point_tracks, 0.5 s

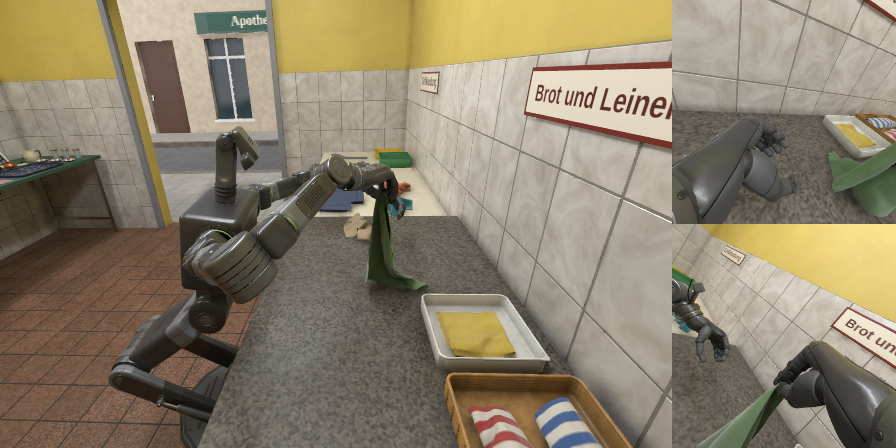R 133 -82 918, 47 58 67, 61 -76 23, 0, tips 14 42 124, 21 49 125, 6 50 126, -13 47 121, -28 49 109. L 198 -35 1191, 5 88 -48, -99 9 8, 42, tips 15 -18 124, 21 -75 125, 4 -75 125, -12 -76 122, -28 -78 109. Base. Camera 604, -3 -91 -41
0: (365.4, 163.4, 0.838)
1: (381.0, 196.3, 0.915)
2: (385.1, 191.0, 0.920)
3: (0.014, 0.042, 0.124)
4: (0.021, 0.049, 0.125)
5: (0.006, 0.050, 0.126)
6: (-0.013, 0.047, 0.121)
7: (-0.028, 0.049, 0.109)
10: (386.0, 186.0, 1.248)
11: (381.4, 214.2, 1.193)
12: (398.7, 212.5, 1.188)
13: (0.015, -0.018, 0.124)
14: (0.021, -0.075, 0.125)
15: (0.004, -0.075, 0.125)
16: (-0.012, -0.076, 0.122)
17: (-0.028, -0.078, 0.109)
base: (0.000, 0.000, 0.000)

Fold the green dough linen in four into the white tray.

0: (364.2, 164.0, 0.838)
1: (379.6, 197.0, 0.916)
2: (383.8, 191.6, 0.921)
3: (0.020, 0.077, 0.105)
4: (0.018, 0.029, 0.115)
5: (0.005, 0.039, 0.120)
10: (386.0, 186.2, 1.248)
11: (381.4, 214.5, 1.193)
12: (398.7, 212.8, 1.188)
14: (0.021, -0.076, 0.125)
16: (-0.012, -0.076, 0.121)
17: (-0.028, -0.078, 0.110)
